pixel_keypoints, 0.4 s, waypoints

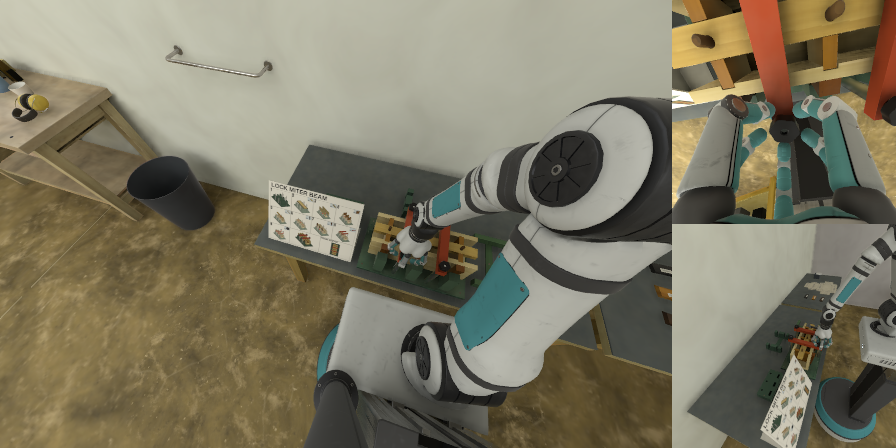R 243 106 797, 0 51 86, 13 85 -50, 47, tips 0 -31 146, 29 -10 147, 18 26 146, -19 26 146, -30 -9 146. Base. Camera 949, 0 -50 -86

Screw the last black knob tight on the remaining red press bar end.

R578521500564533496572554504t500500500i500500500m500499500r501500501l500500499 B500500500
